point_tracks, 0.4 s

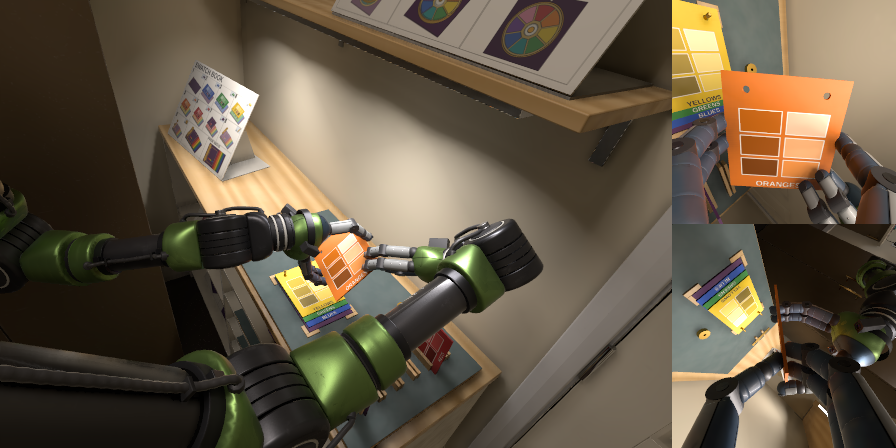R 66 70 640, -83 1 55, -52 -37 -77, 0, tips 0 -7 145, 12 7 146, -12 7 146. L 13 62 682, 59 37 72, 71 -66 -24, 104, tips 0 60 146, 12 -62 147, -12 -61 147. Camera 1527, 11 -79 -61
0: (437.8, 265.1, 0.574)
1: (374.1, 263.2, 0.648)
2: (369.2, 260.0, 0.632)
3: (0.000, -0.007, 0.145)
4: (0.012, 0.007, 0.146)
5: (-0.012, 0.007, 0.146)
10: (300.8, 233.4, 0.595)
11: (365.5, 234.0, 0.667)
12: (319.3, 275.4, 0.697)
13: (0.000, 0.060, 0.146)
14: (0.012, -0.062, 0.147)
15: (-0.012, -0.061, 0.147)

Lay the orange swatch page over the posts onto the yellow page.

0: (437.9, 265.1, 0.573)
1: (375.1, 263.7, 0.651)
2: (368.3, 259.3, 0.629)
3: (0.000, -0.014, 0.145)
4: (0.012, 0.015, 0.146)
5: (-0.012, 0.014, 0.147)
10: (300.7, 233.5, 0.596)
11: (362.5, 236.7, 0.669)
12: (321.8, 273.1, 0.695)
13: (0.000, 0.046, 0.147)
14: (0.012, -0.051, 0.149)
15: (-0.012, -0.050, 0.149)
